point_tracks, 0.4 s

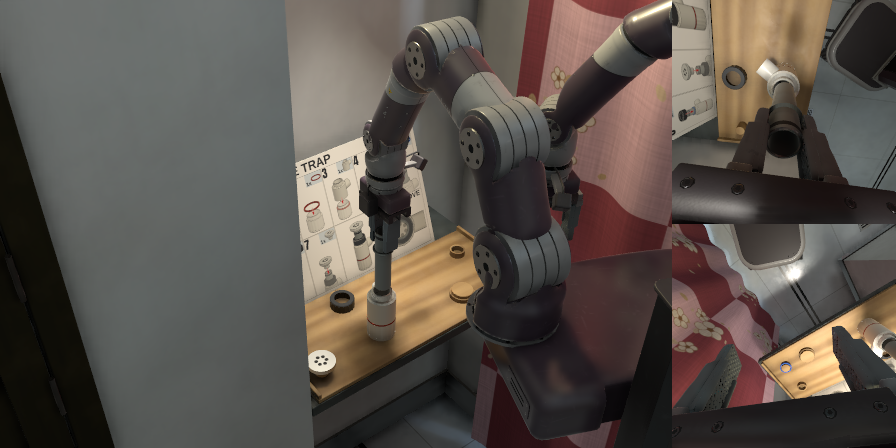R 343 19 1363, 3 80 61, -98 15 -15, 94. L 89 28 1495, 2 79 61, 53 51 -68, 31. Base. Camera 1182, -2 -79 -61
0: (546.6, 175.2, 1.290)
1: (568.6, 229.1, 1.371)
2: (505.3, 239.0, 1.354)
10: (383.9, 185.1, 1.422)
11: (390.9, 245.2, 1.478)
12: (375.2, 230.9, 1.513)
base: (0.000, 0.000, 0.000)

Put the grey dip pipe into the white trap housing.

0: (546.3, 175.1, 1.290)
1: (568.4, 229.0, 1.372)
2: (505.1, 238.9, 1.355)
10: (383.2, 202.4, 1.446)
11: (388.5, 259.3, 1.506)
12: (376.2, 247.9, 1.534)
